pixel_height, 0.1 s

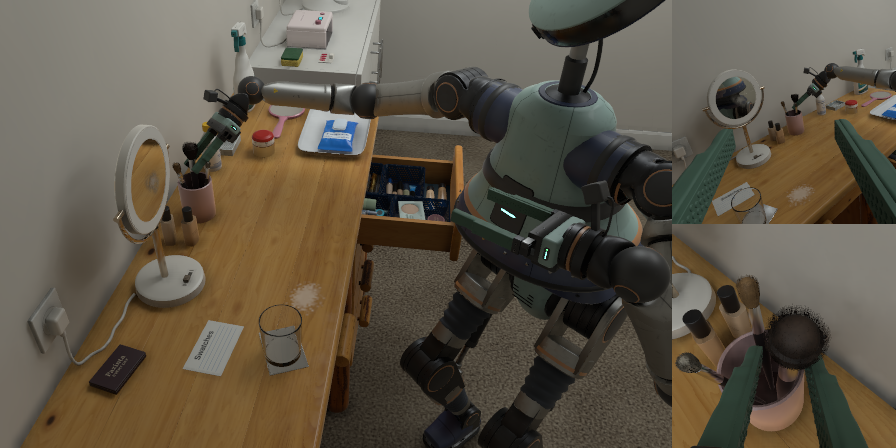R -337 812 1266, -60 59 -53, -57 15 81, 34. L 206 527 717, -71 7 70, 70 9 71, 80. Camera 939, 0 62 79, 100 -1 0

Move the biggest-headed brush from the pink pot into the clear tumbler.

R191166124500500500500 L478205412
